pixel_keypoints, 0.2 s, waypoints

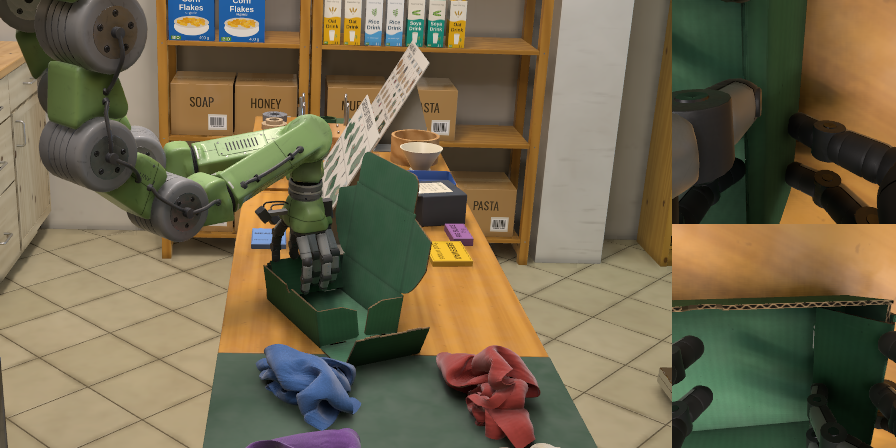R -65 84 1814, -7 90 42, -46 -41 79, 106, tips 18 -57 147, 18 65 144, -18 65 145, -18 -57 146. L -41 97 1916, 9 99 11, -47 -5 88, 25, tips 18 9 142, 18 -32 148, -18 -33 148, -18 8 144. Base. Camera 1592, 3 -94 -33

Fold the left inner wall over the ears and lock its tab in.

R465500506477610501451578498t500500500i500461503m500465502r500500500 L475483498477574494484577500t500498500i500502500m500502500r500497500 B500500500
